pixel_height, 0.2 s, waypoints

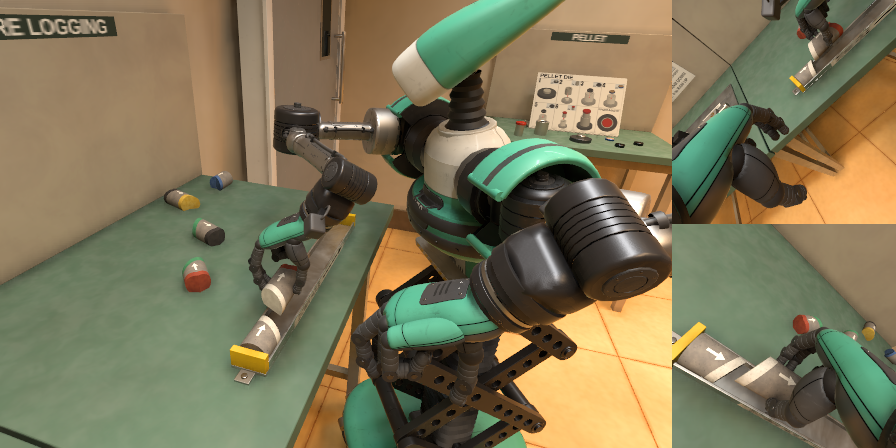R -77 402 565, 0 100 2, -96 -1 27, 41, tips 15 19 124, 24 74 126, 6 74 126, -10 43 56, -22 42 51. L 94 317 294, 1 100 1, 89 0 -45, 68, tips 15 -5 125, 24 -88 126, 6 -89 125, -10 -40 66, -22 -39 59. Base. Camera 478, 2 45 89, 100 -4 0

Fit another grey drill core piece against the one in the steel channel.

R281285076499501500486t502529492i499485497m500485495r500500500l501498501 L415373162501500500501t500500500i500500500m500500500r500500500l500500500 B500499500
